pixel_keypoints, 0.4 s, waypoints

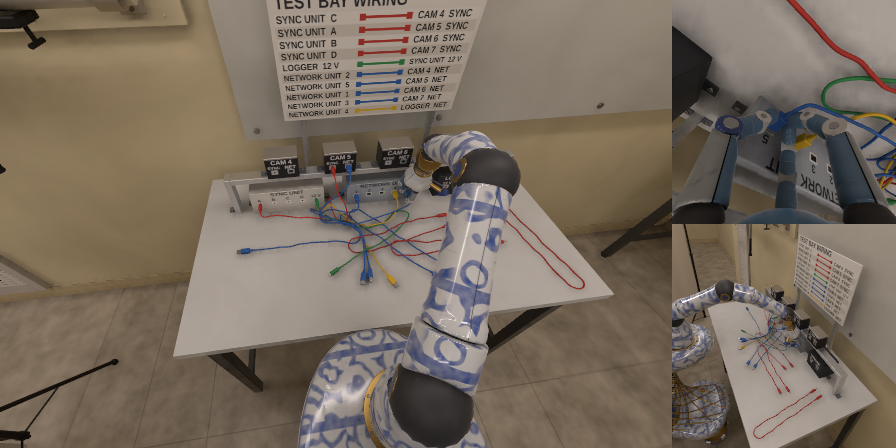R 255 -103 965, -4 40 92, -94 30 -17, 8, tips 0 -15 147, 8 8 144, -4 9 144. Base. Head -8 50. Camera 1524, 0 -64 -77

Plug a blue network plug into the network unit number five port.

R581424506575450507566455505t500524485i478485483m519482482 B500500500
